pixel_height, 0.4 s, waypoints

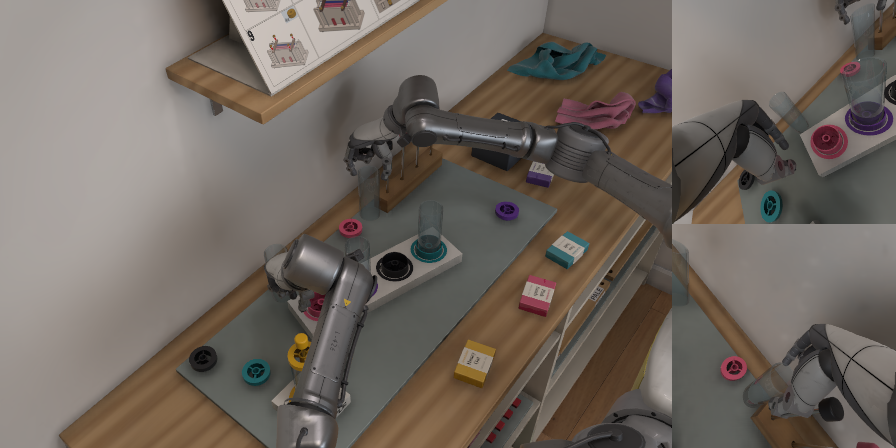R 15 944 1144, 0 100 0, -94 0 34, 36, tips 13 14 134, 16 86 136, 7 47 80, -11 43 71. L -131 949 787, 0 100 0, 56 0 -83, 9, tips 16 -33 134, 17 -68 136, 7 -47 81, -11 -44 71. Base. Camera 1084, -4 69 72, 100 6 0

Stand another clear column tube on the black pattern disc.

R367173136501501501490t501505500i500491500m500500500r500500500 L297298136500499500499t500500500i500501500m500501500r500500500 B500500500
